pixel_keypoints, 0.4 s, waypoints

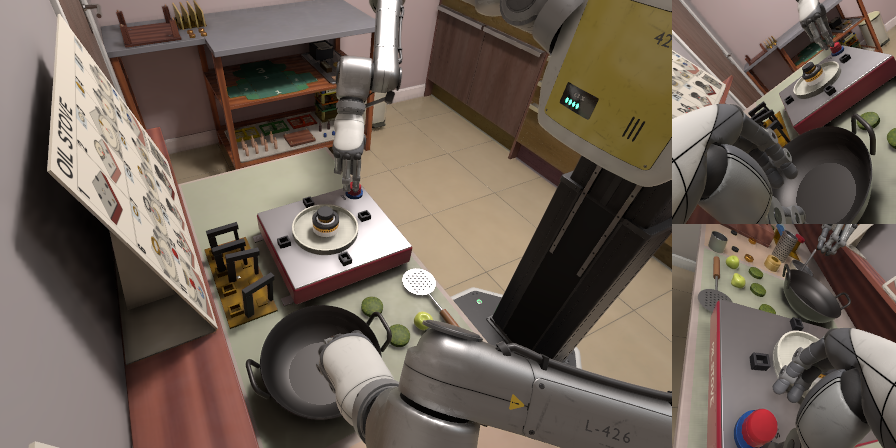R 40 -111 957, 0 72 69, -15 68 -71, 47, tips 13 19 134, 27 82 135, 7 83 135, -11 45 66. L 21 218 553, -10 58 81, 42 76 -49, 26, tips 15 -30 134, 25 -71 135, 7 -72 135, -11 -43 71. Base. Camera 699, 1 -72 -69

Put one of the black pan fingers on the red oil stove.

R494366473502424468489444478t500501500i499499501m500499501r500498505 L527693500522760498506708502t500500500i500500500m500500500r500500500 B500500500
